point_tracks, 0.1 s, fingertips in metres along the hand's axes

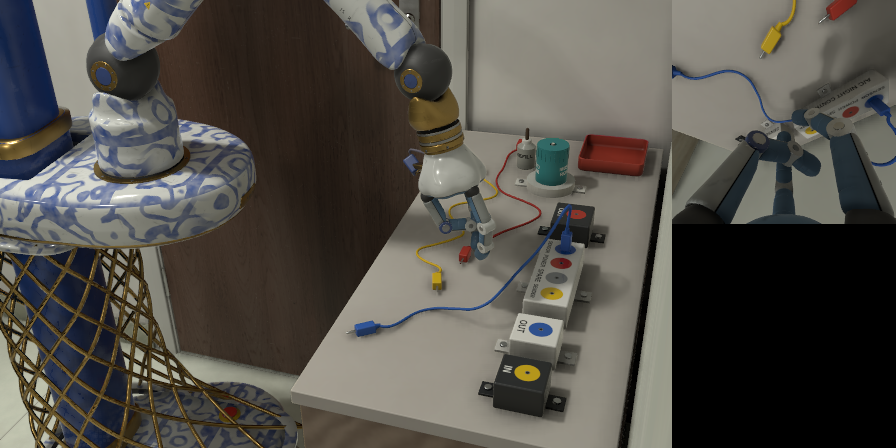R 186 32 1167, 30 90 32, 96 -28 -10, 28, tips 0 28 103, 17 9 147, -17 10 146. Base. Camera 712, -6 -87 -49
0: (447.9, 165.9, 1.129)
1: (453.0, 250.8, 1.170)
2: (487.0, 241.2, 1.165)
3 thumb: (0.000, 0.028, 0.103)
4 index: (0.017, 0.009, 0.147)
5 middle: (-0.017, 0.010, 0.146)
base: (0.000, 0.000, 0.000)

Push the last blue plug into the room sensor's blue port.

0: (443.9, 167.8, 1.118)
1: (437.1, 254.2, 1.157)
2: (471.3, 248.0, 1.158)
3 thumb: (0.000, 0.028, 0.102)
5 middle: (-0.016, 0.009, 0.147)
